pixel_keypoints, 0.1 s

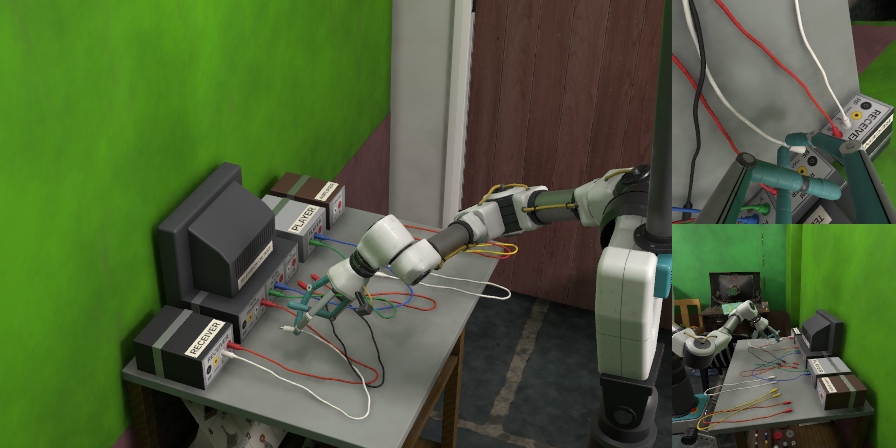R -74 217 2163, -60 65 47, -80 -51 -31, 34, tips 0 53 154, 8 4 200, -8 4 200. Base. Camera 1454, -1 -83 -56

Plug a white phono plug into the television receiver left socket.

R491596504465651508450635512i488499496m511497496 B500500500
